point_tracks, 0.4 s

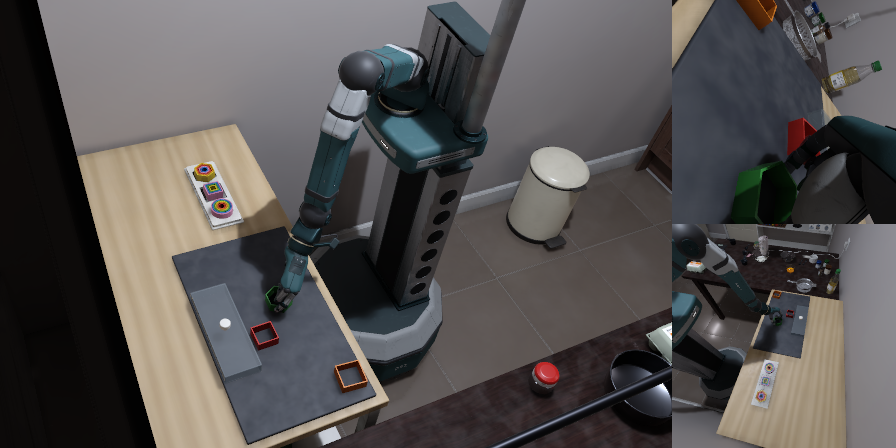R -140 182 1791, -46 58 67, -8 73 -68, 39, tips 15 9 124, 15 81 125, 7 44 73. Base. Camera 2287, 12 -67 -73
0: (299.3, 270.3, 1.710)
1: (280.4, 286.8, 1.811)
2: (277.3, 305.5, 1.771)
3: (0.015, 0.009, 0.124)
4: (0.015, 0.081, 0.125)
5: (0.007, 0.044, 0.073)
base: (0.000, 0.000, 0.000)

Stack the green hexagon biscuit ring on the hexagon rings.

0: (289.2, 269.1, 1.703)
1: (281.3, 289.7, 1.806)
2: (275.0, 302.7, 1.777)
3: (0.015, 0.013, 0.124)
4: (0.015, 0.078, 0.125)
5: (0.007, 0.044, 0.069)
